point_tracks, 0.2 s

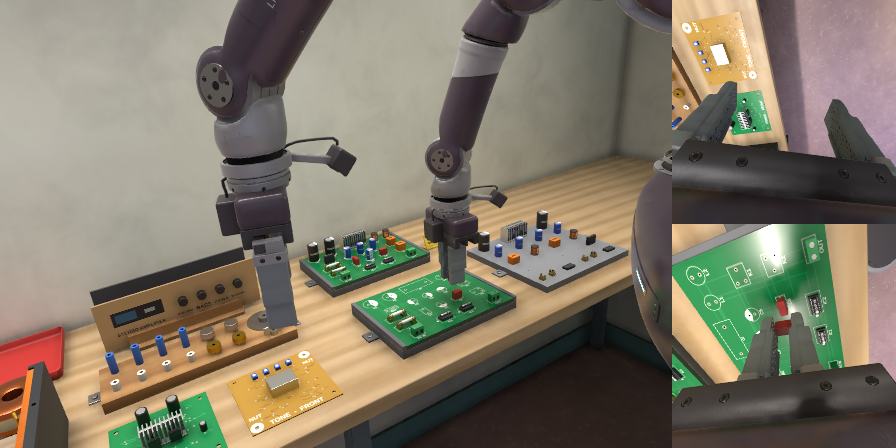R 214 91 855, 12 92 37, 35 31 -89, 17. L -62 73 514, 12 92 36, 15 34 -93, 94. Base. Camera 482, -11 -93 -36
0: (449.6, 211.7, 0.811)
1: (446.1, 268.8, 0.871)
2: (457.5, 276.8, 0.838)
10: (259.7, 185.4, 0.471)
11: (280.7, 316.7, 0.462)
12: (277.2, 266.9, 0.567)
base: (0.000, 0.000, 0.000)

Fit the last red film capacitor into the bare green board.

0: (427.1, 224.1, 0.793)
1: (426.6, 283.8, 0.845)
2: (433.7, 288.1, 0.828)
10: (259.5, 185.5, 0.471)
11: (280.6, 316.9, 0.462)
12: (277.1, 267.1, 0.567)
